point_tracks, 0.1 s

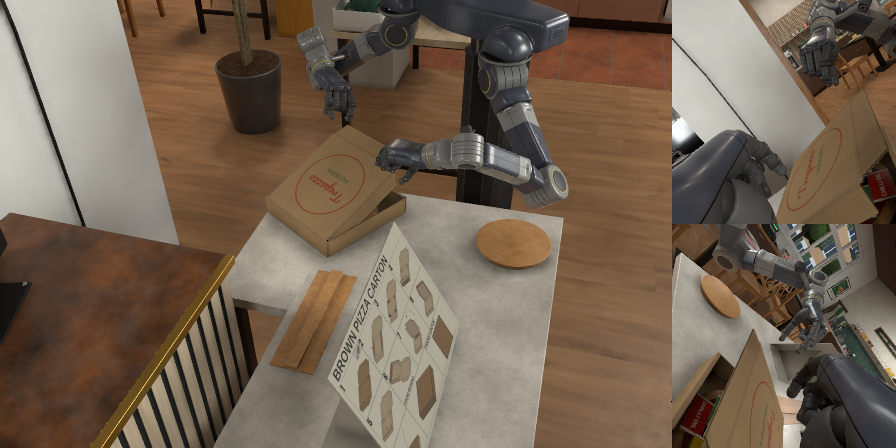R 10 -284 1820, -1 98 22, 58 18 -79, 35, tips 15 12 113, 15 82 115, 6 44 74, -10 41 66, -21 39 59. L 134 -130 1644, -34 52 78, 79 61 -6, 38, tips 15 -11 125, 16 -83 126, 7 -44 73, -10 -40 66, -21 -39 59. Base. Camera 1121, -5 -78 -62
0: (338.9, 72.6, 1.793)
1: (332.7, 117.5, 1.842)
2: (344.6, 118.7, 1.798)
3: (0.015, 0.012, 0.113)
4: (0.015, 0.082, 0.115)
5: (0.006, 0.044, 0.074)
6: (-0.010, 0.041, 0.066)
7: (-0.021, 0.039, 0.059)
10: (411.2, 139.6, 1.549)
11: (399.3, 176.9, 1.642)
12: (380.5, 162.5, 1.645)
13: (0.015, -0.011, 0.125)
14: (0.016, -0.083, 0.126)
15: (0.007, -0.044, 0.073)
16: (-0.010, -0.040, 0.066)
17: (-0.021, -0.039, 0.059)
base: (0.000, 0.000, 0.000)

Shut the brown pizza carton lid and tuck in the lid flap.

0: (348.6, 76.8, 1.765)
1: (340.8, 120.4, 1.827)
2: (349.4, 124.3, 1.777)
3: (0.015, 0.011, 0.113)
4: (0.015, 0.083, 0.114)
5: (0.006, 0.044, 0.075)
7: (-0.021, 0.039, 0.060)
10: (406.8, 151.0, 1.548)
11: (401.8, 183.4, 1.653)
12: (375.7, 173.5, 1.645)
13: (0.015, -0.002, 0.124)
14: (0.015, -0.091, 0.125)
15: (0.007, -0.044, 0.074)
16: (-0.011, -0.040, 0.066)
17: (-0.021, -0.039, 0.060)
